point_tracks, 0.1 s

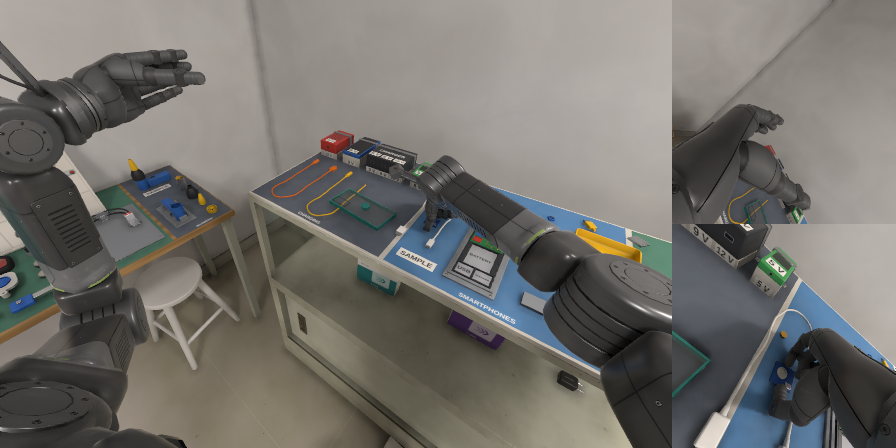R 251 -2 723, 1 74 67, 59 -55 59, 15, tips 17 25 106, 17 67 108, 6 44 69, -10 40 61, -21 40 55. L -217 -228 404, 85 -34 40, 52 59 -62, 96, tips 15 12 123, 21 -106 124, 4 -106 125, -13 -107 122, -28 -104 102. Base. Head 22 40. Camera 467, 0 -76 -65
0: (442.8, 184.0, 0.642)
1: (428.7, 226.1, 0.712)
2: (433.8, 218.8, 0.733)
3: (0.017, 0.025, 0.106)
4: (0.017, 0.067, 0.108)
5: (0.006, 0.044, 0.069)
6: (-0.010, 0.040, 0.061)
7: (-0.021, 0.040, 0.055)
10: (86.6, 77.4, 0.356)
11: (194.5, 77.6, 0.369)
12: (179.3, 58.2, 0.440)
13: (0.015, 0.012, 0.123)
14: (0.021, -0.106, 0.124)
15: (0.004, -0.106, 0.125)
16: (-0.013, -0.107, 0.122)
17: (-0.028, -0.104, 0.102)
base: (0.000, 0.000, 0.000)
head: (0.384, 0.706)

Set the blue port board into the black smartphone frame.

0: (443.0, 183.5, 0.642)
1: (430.0, 224.2, 0.717)
2: (432.9, 220.0, 0.729)
3: (0.017, 0.029, 0.105)
4: (0.018, 0.062, 0.107)
5: (0.006, 0.044, 0.066)
6: (-0.010, 0.040, 0.058)
7: (-0.021, 0.040, 0.054)
10: (86.9, 77.4, 0.357)
11: (194.7, 77.5, 0.369)
12: (179.5, 58.3, 0.440)
